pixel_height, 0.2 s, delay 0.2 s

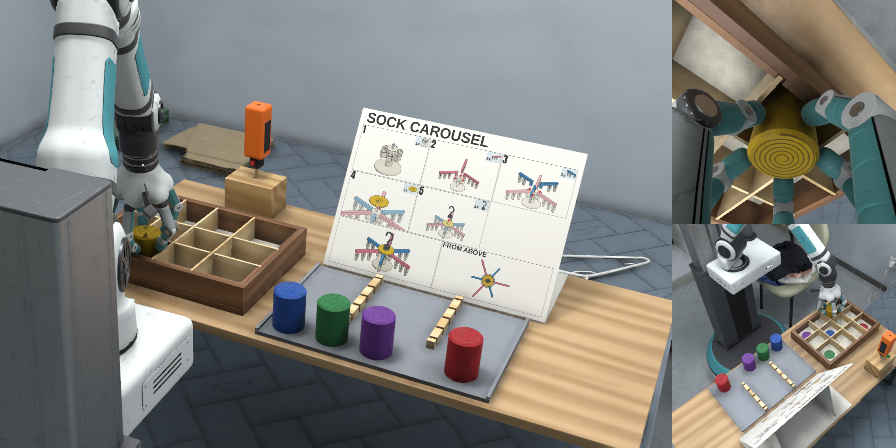R -289 850 1581, 0 99 16, -80 -10 60, 55, tips 0 -37 146, 34 -12 147, 21 28 147, -21 28 147, -34 -11 146. Camera 1257, 3 46 89, 100 -6 0

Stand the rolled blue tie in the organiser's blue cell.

R144233408500500500514t500495500i506498500m504506500r495506500l494498500
